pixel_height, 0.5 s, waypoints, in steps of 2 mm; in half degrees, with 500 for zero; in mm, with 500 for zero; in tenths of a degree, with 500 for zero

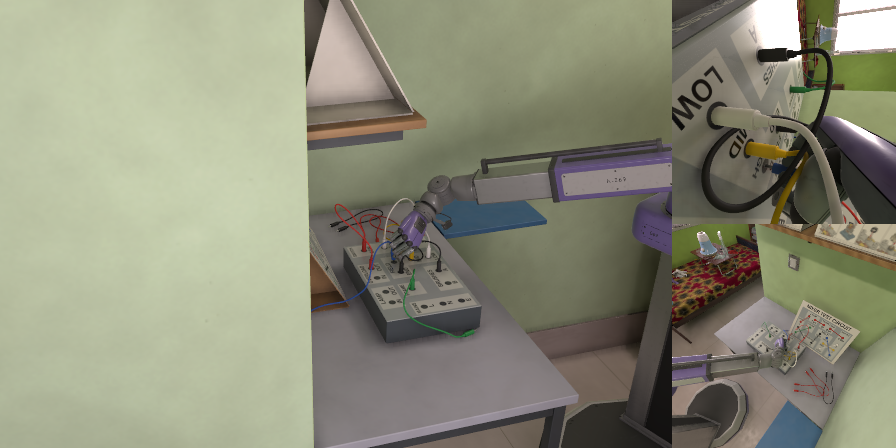R 145 1038 1777, -73 68 4, -6 -1 -100, 0, tips 15 37 105, 19 56 104, 7 32 70, -8 29 65, -17 31 57. Base. Camera 1928, 0 47 88, 100 0 0

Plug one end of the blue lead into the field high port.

R391258440500500500500t505519487i504483487m500500501r500501499l500500501 B500500500
